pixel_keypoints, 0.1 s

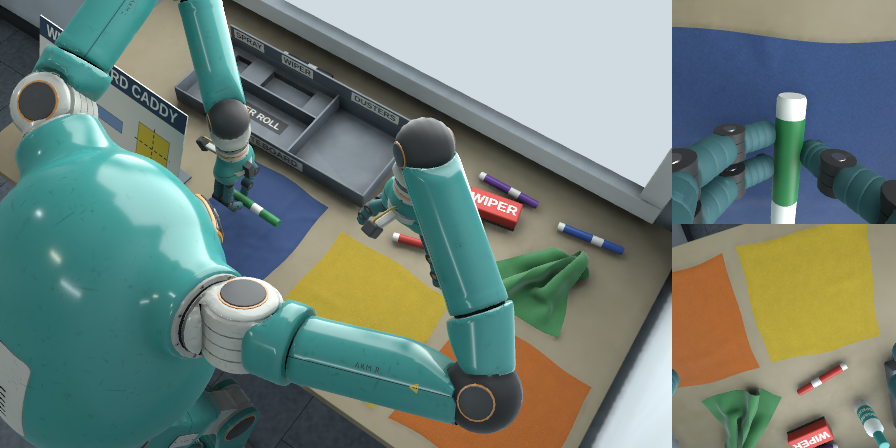R 98 31 1079, -3 52 85, -66 -65 37, 126, tips 0 -75 146, 12 74 147, -12 74 147. L -193 -55 1456, -4 53 85, 59 -67 45, 13, tips 0 18 145, 12 -12 146, -12 -13 146. Base. Camera 1264, 3 -53 -85

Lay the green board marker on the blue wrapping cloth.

R575463500 L398410508406459506399469510t500487495i500509497m500509497
